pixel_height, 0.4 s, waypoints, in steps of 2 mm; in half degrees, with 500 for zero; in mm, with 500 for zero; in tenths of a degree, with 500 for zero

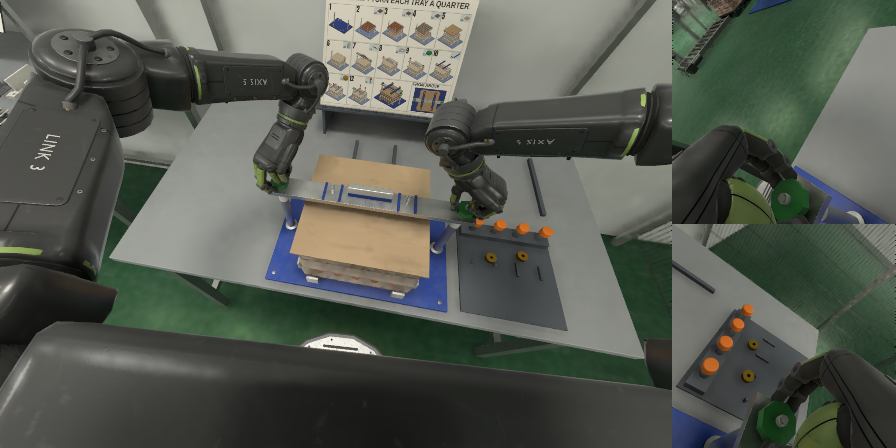R 281 470 315, 0 100 0, 96 0 -27, 31, tips 15 24 124, 24 70 125, 7 70 125, -10 40 58, -21 40 53. L -132 469 394, 1 100 -1, 65 0 76, 31, tips 16 -24 124, 24 -68 125, 7 -70 125, -9 -40 58, -21 -40 53. Base. Camera 1413, 0 86 51, 100 0 0

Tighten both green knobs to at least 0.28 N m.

R466207472500604500486t503516496i498491498m499494498r499502498l500501498 L278179472501604500486t499487497i499505499m500506498r499499499l500499499 B500500500
